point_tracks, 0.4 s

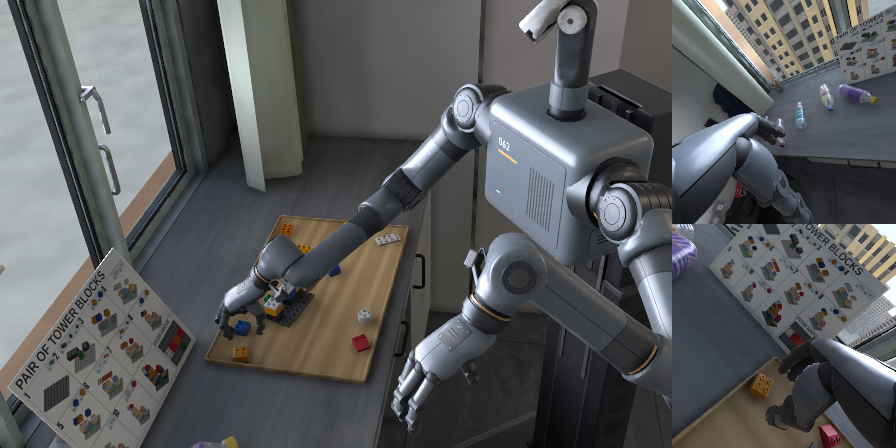R -209 242 1710, 6 82 57, -100 8 0, 49, tips 17 14 123, 26 79 125, 6 79 125, -13 40 66. L 145 239 1064, 7 81 58, 91 -29 31, 96, tips 17 13 122, 29 -106 123, 6 -107 125, -18 -107 121. Base. Camera 1240, -7 -82 -58
0: (236.2, 288.7, 1.642)
1: (258.3, 328.3, 1.711)
2: (228.3, 330.6, 1.710)
3: (0.017, 0.014, 0.123)
4: (0.026, 0.079, 0.125)
5: (0.006, 0.079, 0.125)
6: (-0.013, 0.040, 0.066)
10: (438.0, 329.5, 0.995)
11: (472.0, 377.0, 1.082)
12: (401.2, 406.7, 1.047)
13: (0.017, 0.013, 0.122)
14: (0.029, -0.106, 0.123)
15: (0.006, -0.107, 0.125)
16: (-0.018, -0.107, 0.121)
base: (0.000, 0.000, 0.000)

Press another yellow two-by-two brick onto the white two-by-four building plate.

0: (232.5, 300.0, 1.637)
1: (254.7, 338.9, 1.706)
2: (224.4, 342.2, 1.703)
4: (0.027, 0.080, 0.125)
5: (0.006, 0.080, 0.125)
10: (438.2, 329.3, 0.996)
11: (472.2, 376.8, 1.082)
12: (401.4, 406.4, 1.047)
